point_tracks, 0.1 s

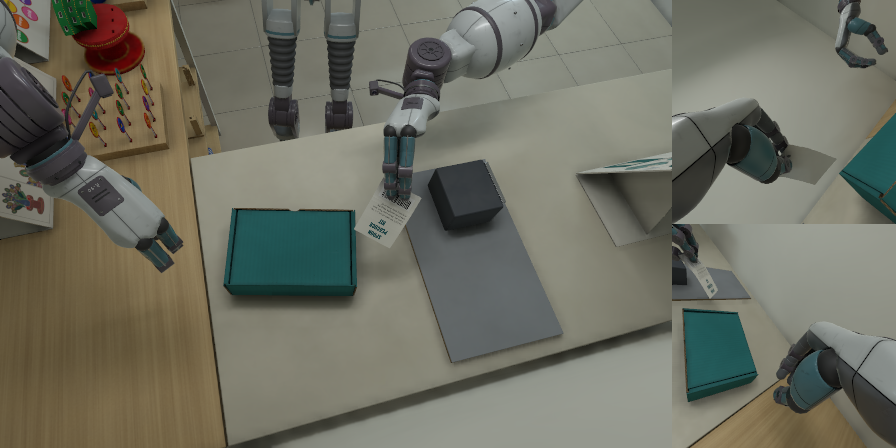R -271 24 617, -4 39 92, 71 66 -25, 13, tips 22 41 153, 30 75 155, 6 75 155. L 108 -62 703, -6 98 19, 27 -17 95, 0, tips 22 -51 152, 29 -70 154, 6 -66 154. Base. Camera 1633, 4 -40 -92
0: (123.9, 204.7, 0.507)
1: (152.3, 231.4, 0.622)
2: (165.3, 245.8, 0.613)
3: (0.022, 0.041, 0.153)
4: (0.030, 0.075, 0.155)
5: (0.006, 0.075, 0.155)
10: (402.5, 116.8, 0.680)
11: (397.1, 186.9, 0.712)
12: (395.7, 187.8, 0.693)
13: (0.022, -0.051, 0.152)
14: (0.029, -0.070, 0.154)
15: (0.006, -0.066, 0.154)
base: (0.000, 0.000, 0.000)

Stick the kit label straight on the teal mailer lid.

0: (123.4, 204.5, 0.507)
1: (152.1, 231.5, 0.622)
2: (164.8, 245.6, 0.613)
5: (0.006, 0.075, 0.154)
10: (362.0, 120.1, 0.674)
11: (366.4, 190.3, 0.707)
12: (365.1, 191.8, 0.688)
13: (0.022, -0.056, 0.150)
14: (0.029, -0.067, 0.153)
15: (0.006, -0.064, 0.153)
